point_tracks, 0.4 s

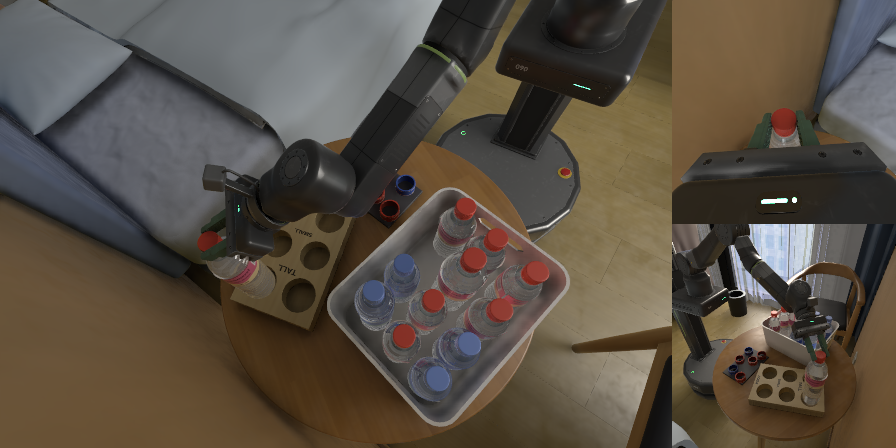R -197 28 544, -76 38 53, -16 -89 43, 33. Camera 1450, -12 -41 -90
0: (258.7, 210.1, 0.481)
1: (209.6, 256.8, 0.532)
2: (209.5, 225.8, 0.555)

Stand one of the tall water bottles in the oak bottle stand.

0: (264.8, 217.9, 0.505)
1: (217.0, 261.0, 0.557)
2: (216.7, 232.7, 0.579)
